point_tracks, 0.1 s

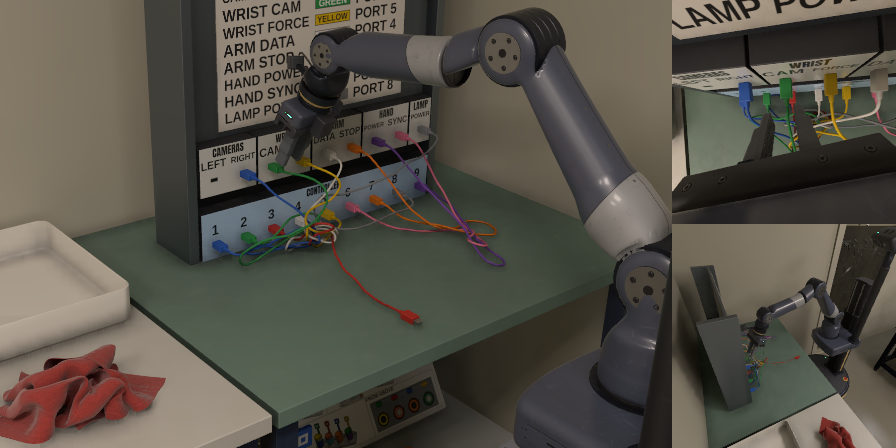R -79 -118 1765, -37 69 62, 64 -30 71, 27. Base. Camera 795, 2 -91 -40
0: (313.6, 100.7, 1.691)
1: (279.8, 157.7, 1.749)
2: (298.0, 150.9, 1.782)
base: (0.000, 0.000, 0.000)

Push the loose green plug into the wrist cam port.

0: (327.9, 109.0, 1.686)
1: (290.7, 169.0, 1.728)
2: (303.8, 159.8, 1.771)
